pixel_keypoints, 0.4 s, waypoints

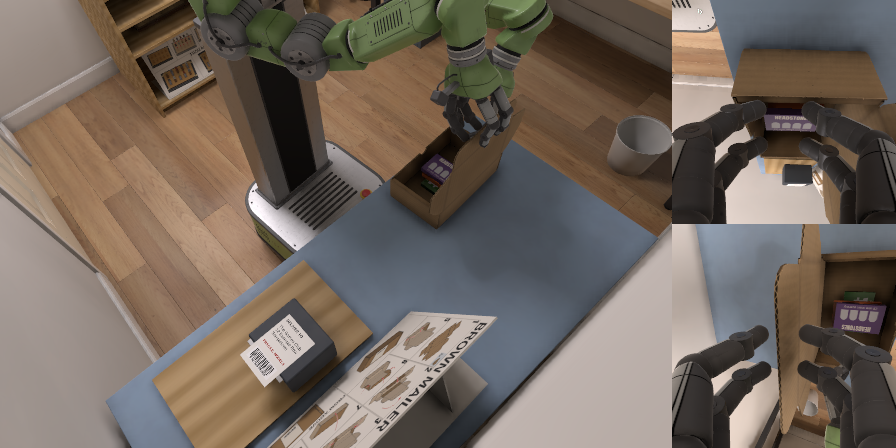R 263 -169 892, 33 68 65, -63 -36 69, 25, tips 19 -20 147, 18 21 146, -18 20 147, -18 -20 147. L 294 -214 1095, -33 79 52, 70 58 -42, 30, tips 18 22 147, 18 -23 146, -18 -23 147, -18 23 147. Base. Camera 939, -9 -52 -85

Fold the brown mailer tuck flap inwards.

R621278530646366515634364506t500509500i500492500m500492500r500508500 L655285506639370505618351507t500500500i500500500m500500500r500500500 B500500500
